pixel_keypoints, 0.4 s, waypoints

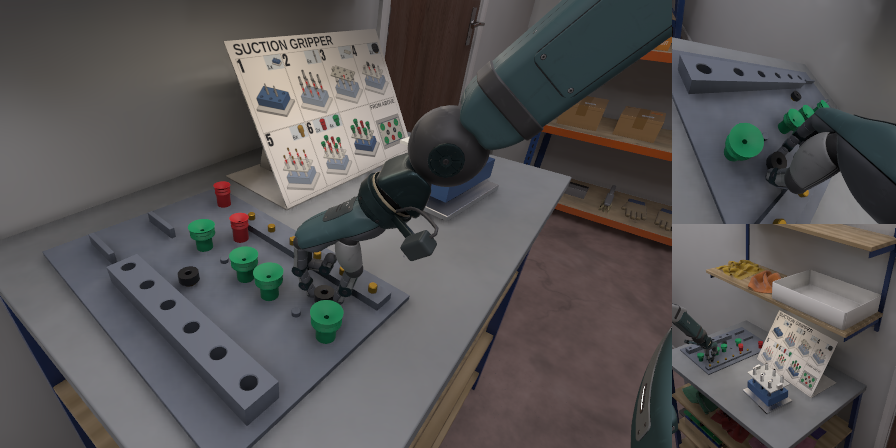R -15 86 495, -5 84 54, -96 -19 22, 10, tips 15 29 124, 16 64 126, 6 44 71. Base. Camera 365, 5 -84 -54

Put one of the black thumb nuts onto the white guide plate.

R493460487497586491482581487t501511497i501489497m500500496 B500500500
